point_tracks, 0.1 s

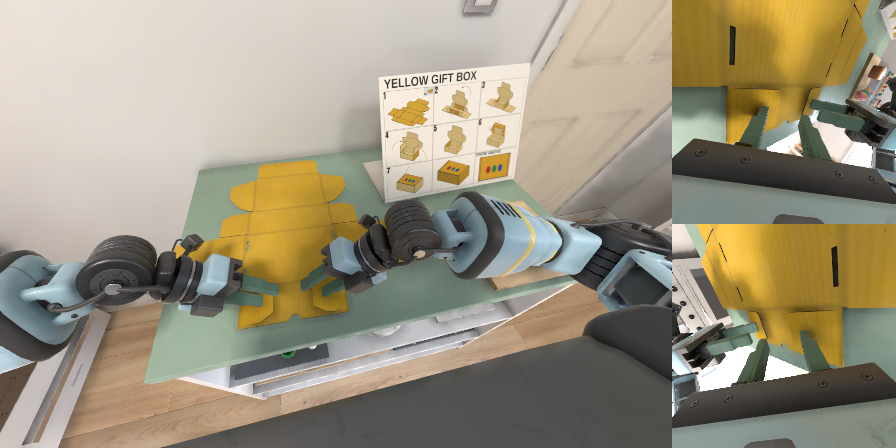R -36 120 439, -70 53 47, 70 39 60, 44. L -135 132 430, 69 36 63, 70 -54 -47, 43. Base. Head -12 50. Camera 453, 0 -64 -77
0: (364.4, 257.0, 0.383)
1: (303.4, 282.2, 0.420)
2: (328.3, 289.6, 0.458)
10: (193.6, 281.1, 0.355)
11: (272.5, 287.1, 0.415)
12: (253.8, 300.4, 0.445)
base: (0.000, 0.000, 0.000)
head: (-0.209, 0.872)

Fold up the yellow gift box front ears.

0: (362.3, 238.9, 0.350)
1: (307.0, 273.8, 0.406)
2: (339.1, 279.0, 0.438)
10: (185.4, 263.9, 0.324)
11: (265.1, 280.9, 0.400)
12: (237.5, 294.0, 0.420)
head: (-0.212, 0.871)
